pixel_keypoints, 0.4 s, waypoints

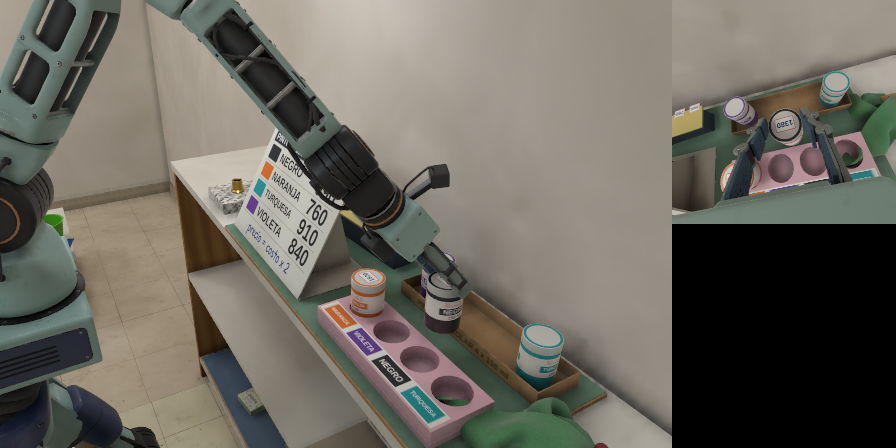R 164 76 820, 56 53 63, 49 40 -77, 56. Base. Camera 597, 1 -89 -46

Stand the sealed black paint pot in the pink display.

R545546429574591435603627438
